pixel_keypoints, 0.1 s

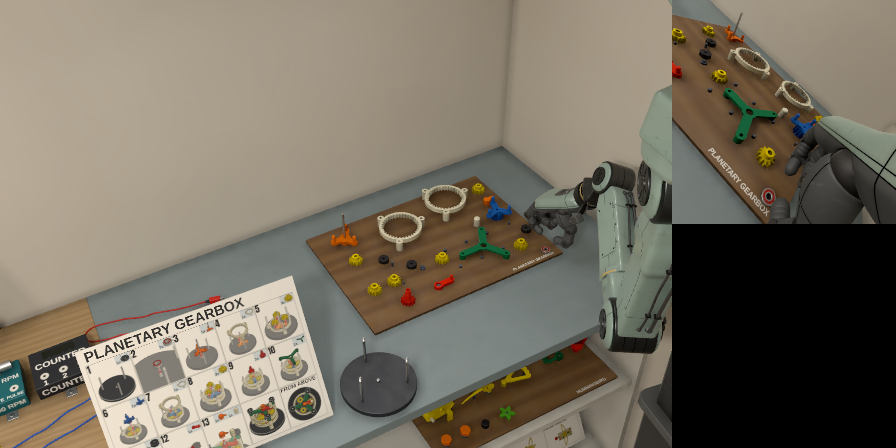R 509 35 1819, 6 76 64, -63 -47 62, 18, tips 22 30 129, 23 82 131, 8 52 89, -13 49 80. Base. Camera 1271, -8 -77 -64

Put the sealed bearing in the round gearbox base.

R715466502716532501703515505t500500500i499500500m500500500r500500500 B500500500
